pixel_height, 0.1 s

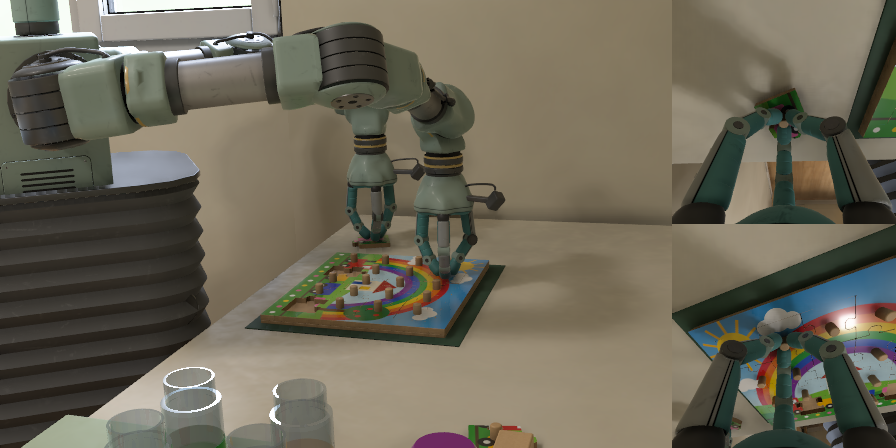R 150 409 1321, 0 100 -1, -93 -1 -36, 8, tips 0 -12 146, 11 6 147, -11 6 147. L 50 415 1584, 0 100 0, 14 0 -99, 7, tips 0 11 146, 10 -5 147, -11 -6 147. Base. Camera 439, -1 24 97, 100 5 0

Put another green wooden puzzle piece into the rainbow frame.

R444267029500500500504t500497500i502501500m497501500 L372220046500504500493t500492496i488507492m512506493 B500500500
